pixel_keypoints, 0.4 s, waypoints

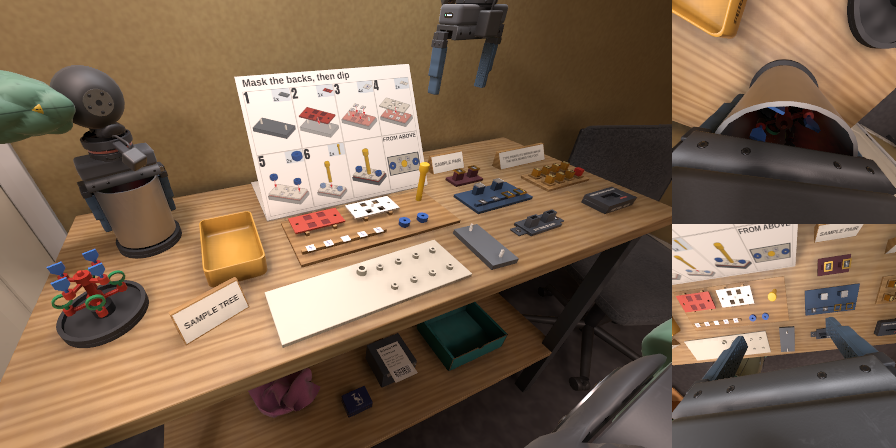R 229 -263 579, 0 81 58, 88 -28 39, 110. L -372 -20 587, 0 81 58, -77 37 -52, 100. Camera 391, 0 -81 -58

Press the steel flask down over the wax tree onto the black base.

R638172500 L279396504272500510335470499
